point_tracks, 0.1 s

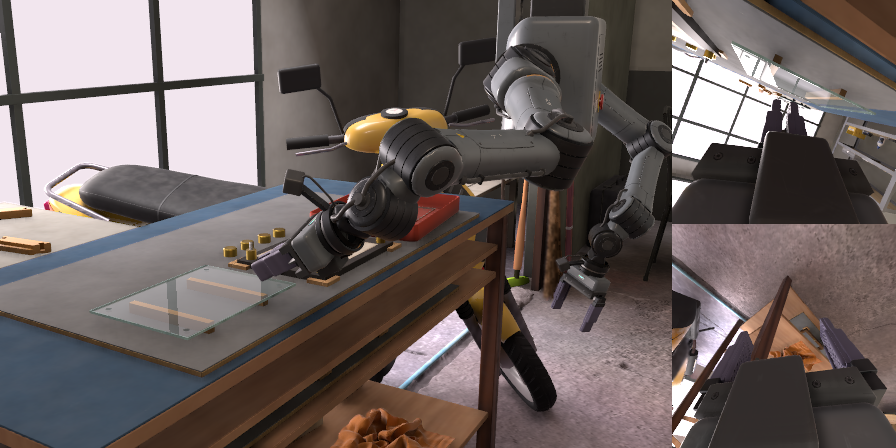R 579 225 1815, -27 90 35, 43 44 -79, 94. L -96 58 1027, -74 37 57, -39 44 -80, 10. Base. Camera 1260, 0 -97 -25
0: (589.6, 271.7, 1.772)
1: (555.0, 302.1, 1.859)
2: (586.6, 327.1, 1.770)
10: (328.9, 233.6, 0.959)
11: (260.6, 270.3, 1.015)
12: (270.8, 259.6, 1.039)
base: (0.000, 0.000, 0.000)

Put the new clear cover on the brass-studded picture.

0: (589.6, 271.9, 1.772)
1: (555.0, 302.2, 1.860)
2: (586.6, 327.2, 1.770)
10: (332.0, 240.3, 0.960)
11: (263.1, 274.3, 1.017)
12: (271.8, 261.3, 1.040)
